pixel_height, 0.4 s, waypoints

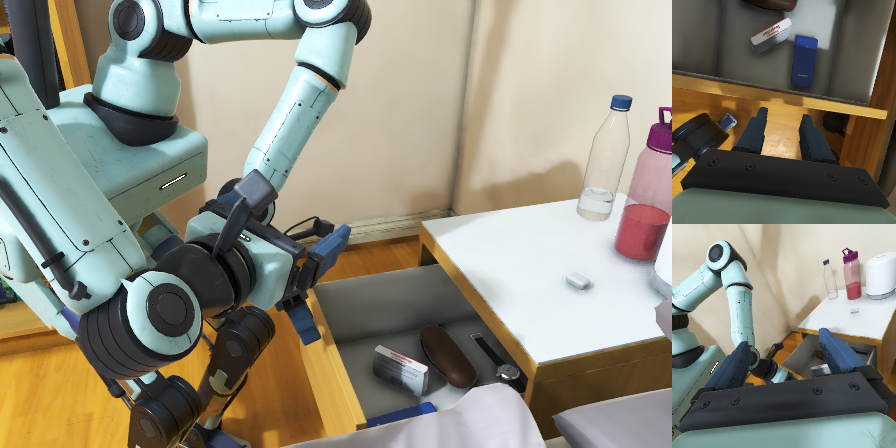R -42 291 513, 42 12 90, 86 24 -44, 94. L -47 580 688, 35 94 -1, 25 -10 -96, 46. Camera 787, 0 50 86, 100 0 0

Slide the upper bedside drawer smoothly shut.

R294218496 L302345166499498500500
